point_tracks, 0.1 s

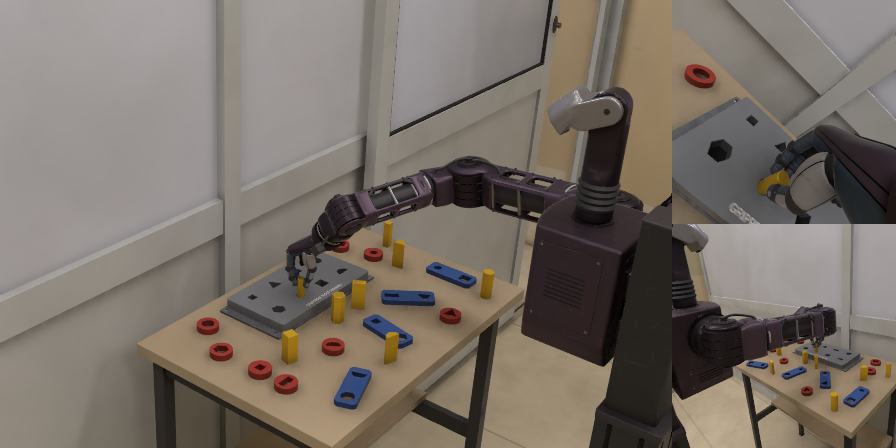R -71 116 1987, -3 89 45, -80 -29 53, 8, tips 13 28 104, 21 48 105, 5 49 105, -9 35 47, -18 35 43. Base. Camera 1051, 5 -89 -44
0: (301.2, 227.3, 1.934)
1: (305.7, 282.1, 1.980)
2: (294.9, 277.6, 1.995)
3: (0.013, 0.028, 0.104)
4: (0.021, 0.048, 0.105)
5: (0.005, 0.049, 0.105)
6: (-0.009, 0.035, 0.047)
7: (-0.018, 0.035, 0.043)
base: (0.000, 0.000, 0.000)

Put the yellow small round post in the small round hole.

0: (301.2, 227.2, 1.933)
1: (304.1, 281.3, 1.982)
2: (296.5, 278.2, 1.992)
3: (0.013, 0.029, 0.104)
4: (0.020, 0.048, 0.105)
5: (0.005, 0.048, 0.105)
